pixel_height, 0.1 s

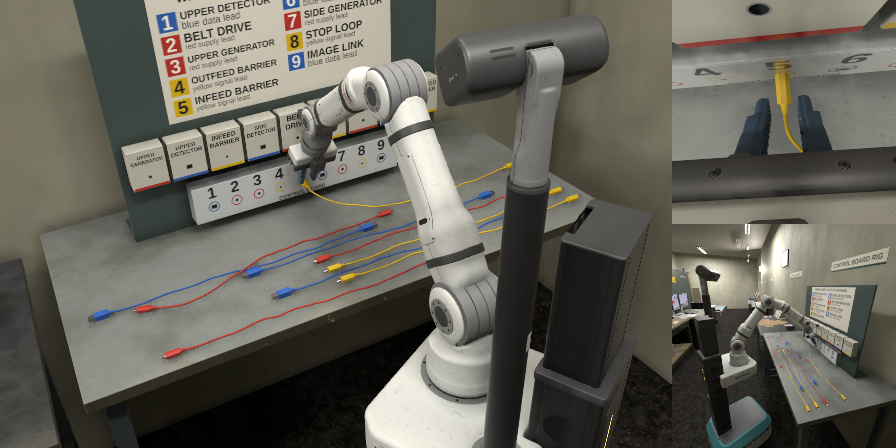R -120 841 1533, -22 89 41, 89 1 45, 24. Base. Camera 936, -3 54 84, 100 6 0

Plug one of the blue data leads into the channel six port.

R311175113500504500500 B500500500
